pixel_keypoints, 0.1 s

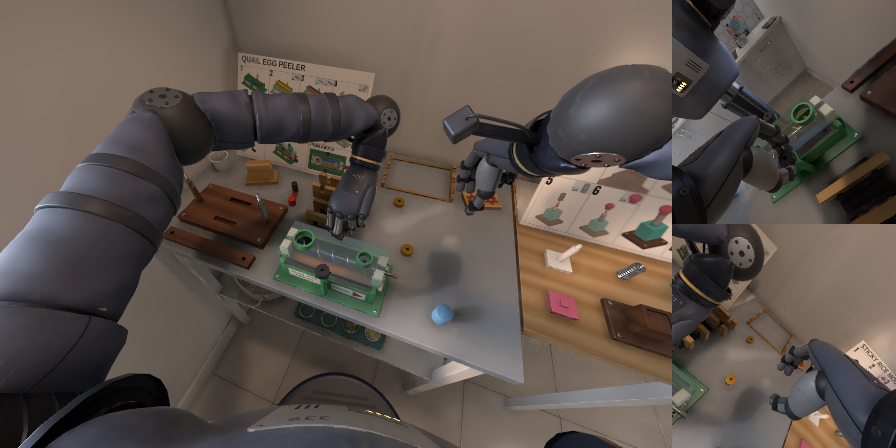R 221 -46 415, 1 62 79, 19 -77 60, 36, tips 15 21 124, 24 73 125, 7 72 125, -10 40 66, -21 39 59. L 14 4 535, 0 62 79, 45 -70 55, 19, tips 15 -28 124, 24 -63 125, 7 -62 126, -10 -43 56, -22 -42 51. Base. Head 6 52. Camera 542, 0 -61 -79

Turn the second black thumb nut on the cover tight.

R669360500633478496629438504t500500500i500500500m500500500r500500500l500500500 L507439498508494492502506505i500500500m500500500r500500500l500500500 B500500500
